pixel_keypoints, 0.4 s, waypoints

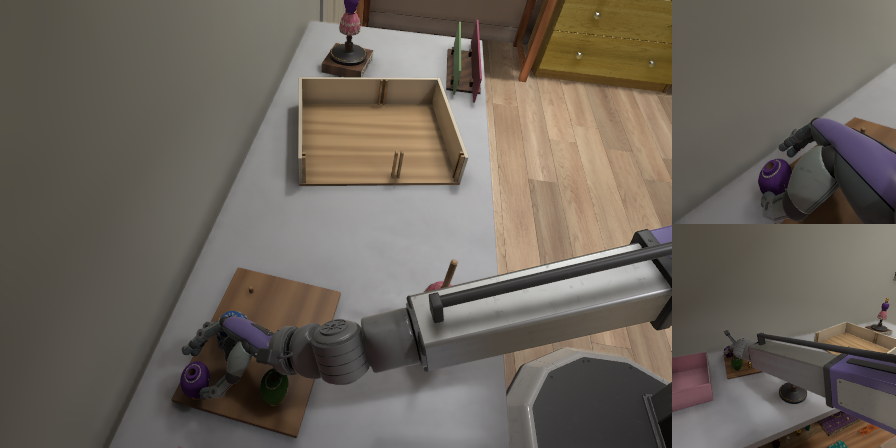R -202 216 698, -75 64 16, -46 -67 58, 59, tips 15 11 122, 24 84 123, 6 85 123, -9 31 79, -19 32 71. Camera 730, 4 -66 -75

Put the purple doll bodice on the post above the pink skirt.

R417648503365742516356702489t500512500i500487500m500483500r500500500l500501500
